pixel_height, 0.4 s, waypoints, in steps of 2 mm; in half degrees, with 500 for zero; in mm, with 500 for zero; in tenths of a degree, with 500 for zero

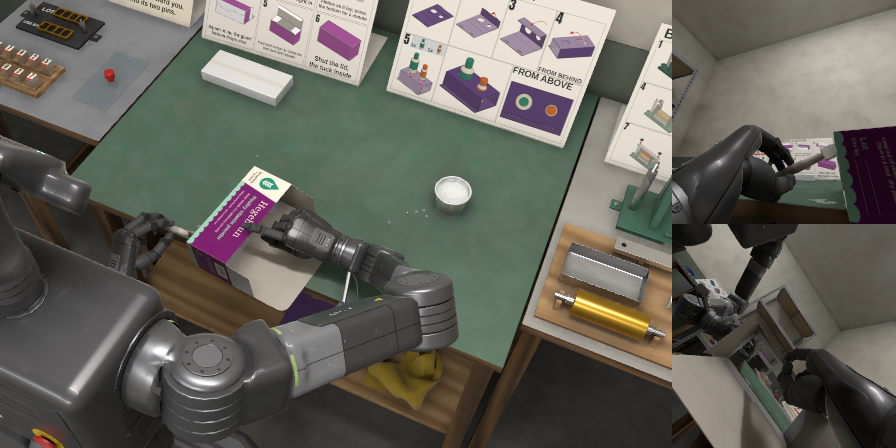R -105 1126 795, -67 54 51, -62 -78 1, 0, tips 32 78 95, 29 110 121, 5 40 64, -10 38 59, -22 37 54. L -310 1132 813, 67 18 72, 25 86 -45, 9, tips 15 -35 124, 24 -58 125, 5 -59 125, -10 -42 56, -22 -42 51. Base. Camera 1976, 1 81 59, 100 -1 0

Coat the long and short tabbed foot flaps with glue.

R273236422499501497500t500500501i500483505m500500500r500500500l500500500 L168229422500500500491t504488496i499504499m500506498r500501501l501502501 B500500500
